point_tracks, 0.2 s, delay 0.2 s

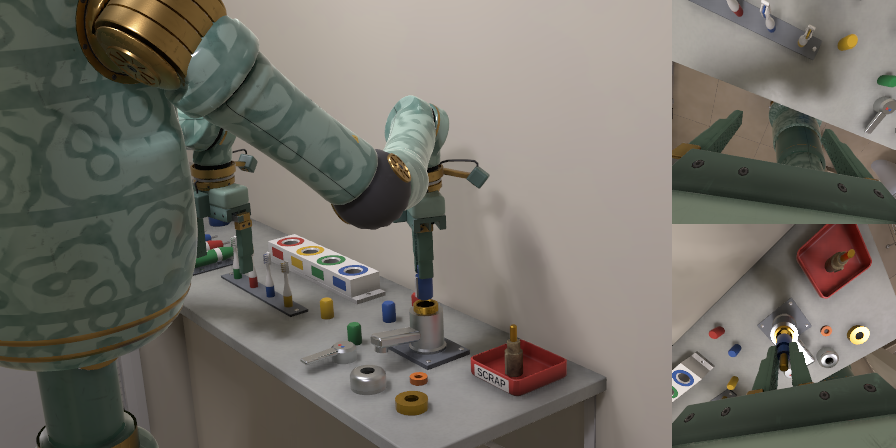R 128 63 1513, 7 95 31, 15 30 -94, 16. L -180 52 1641, 6 95 31, 68 18 -71, 110. Base. Camera 669, -7 -95 -31
0: (418.8, 187.3, 1.475)
1: (420.0, 261.8, 1.530)
2: (425.7, 270.2, 1.496)
10: (213.8, 183.0, 1.604)
11: (246.9, 264.6, 1.595)
12: (197.2, 247.7, 1.687)
base: (0.000, 0.000, 0.000)

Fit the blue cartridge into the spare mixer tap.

0: (419.1, 192.9, 1.478)
1: (421.6, 269.0, 1.525)
2: (424.7, 273.7, 1.506)
10: (213.7, 182.9, 1.604)
11: (246.8, 264.5, 1.595)
12: (197.1, 247.6, 1.687)
